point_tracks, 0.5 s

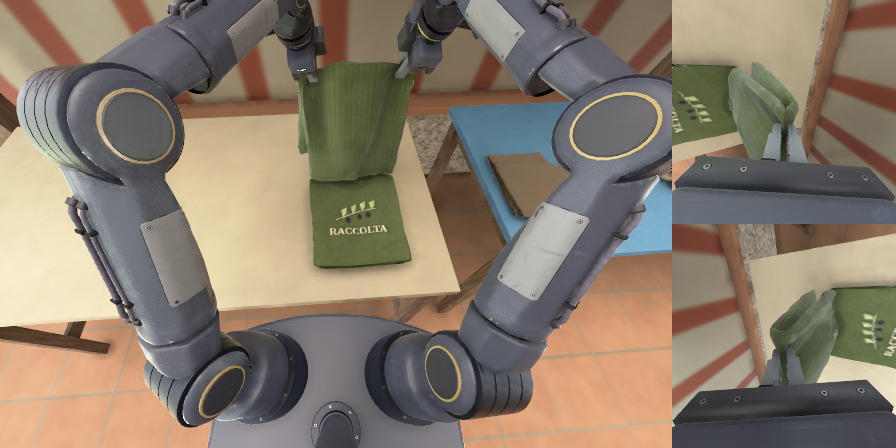R 147 -350 608, -20 5 98, 7 100 -3, 7. L -52 -337 600, 13 2 99, -6 -100 3, 8. Base. Camera 733, 0 -52 -86
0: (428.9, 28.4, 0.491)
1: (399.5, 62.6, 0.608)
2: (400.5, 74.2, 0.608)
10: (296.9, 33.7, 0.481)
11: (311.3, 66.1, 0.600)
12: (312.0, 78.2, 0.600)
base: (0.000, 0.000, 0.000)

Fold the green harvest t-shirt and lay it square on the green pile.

0: (435.6, 16.6, 0.502)
1: (397.6, 48.7, 0.613)
2: (398.2, 59.6, 0.614)
10: (286.4, 21.8, 0.490)
11: (311.1, 51.7, 0.604)
12: (311.8, 63.2, 0.605)
